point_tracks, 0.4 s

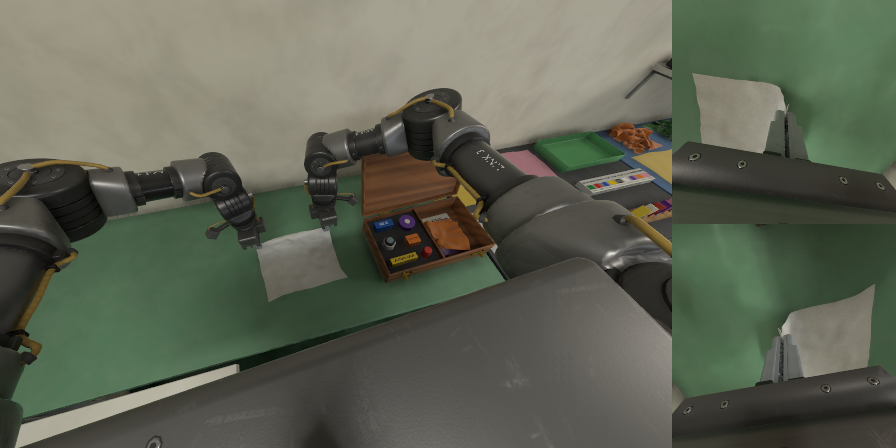R -34 8 746, 0 56 83, 29 79 -54, 2. L -247 64 709, 0 56 83, -29 -79 54, 2. Base. Camera 711, 0 -56 -83
0: (323.4, 202.5, 0.647)
1: (324.0, 222.8, 0.752)
2: (325.8, 228.1, 0.741)
10: (244.4, 221.7, 0.609)
11: (256.6, 240.3, 0.715)
12: (257.3, 246.2, 0.703)
base: (0.000, 0.000, 0.000)

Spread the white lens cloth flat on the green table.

0: (327.3, 211.8, 0.621)
1: (327.6, 231.9, 0.726)
2: (329.2, 237.0, 0.715)
10: (245.3, 232.4, 0.584)
11: (257.9, 250.5, 0.688)
12: (258.5, 256.2, 0.677)
